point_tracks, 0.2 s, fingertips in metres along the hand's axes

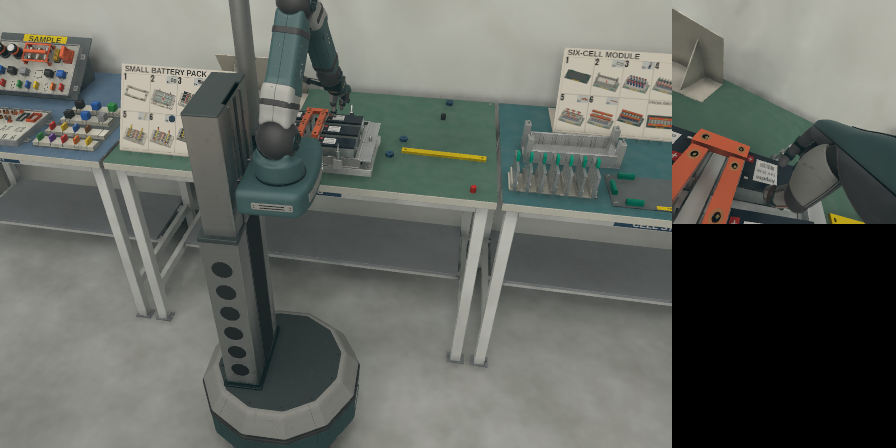R 8 -391 2019, -9 68 73, 52 -59 62, 18, tips 15 24 124, 15 70 125, 7 44 74. Base. Camera 1947, -1 -78 -63
0: (340.8, 79.2, 1.931)
1: (334.4, 111.8, 2.007)
2: (340.2, 106.6, 2.030)
3 thumb: (0.015, 0.024, 0.124)
4 index: (0.015, 0.070, 0.125)
5 middle: (0.007, 0.044, 0.074)
base: (0.000, 0.000, 0.000)

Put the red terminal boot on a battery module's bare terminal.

0: (353.9, 84.6, 1.910)
1: (347.8, 117.7, 1.985)
2: (354.2, 112.5, 2.007)
3 thumb: (0.015, 0.023, 0.124)
5 middle: (0.006, 0.043, 0.073)
